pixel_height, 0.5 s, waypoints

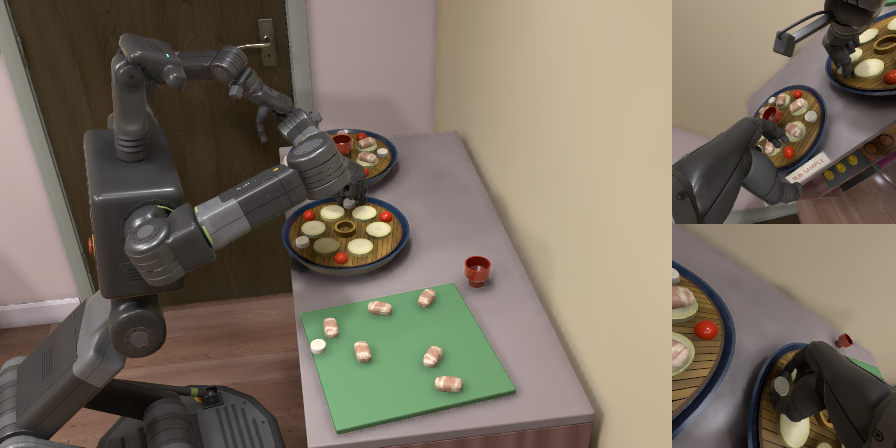R -19 1014 1517, 0 100 -1, 99 0 -17, 14, tips 15 26 124, 15 67 125, 6 44 69, -10 41 62, -22 40 56. L -189 945 1715, 0 100 0, -100 0 -5, 62, tips 15 -8 124, 24 -85 126, 6 -86 126, -10 -40 66, -22 -39 60. Base. Camera 1063, -3 58 81, 100 5 0

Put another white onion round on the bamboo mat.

R348199049500500500507t500494500i500506500m500500502r500499503l500500502 L279136118500500500501t500501500i500500500m500500500r500500500l500500500 B500500500
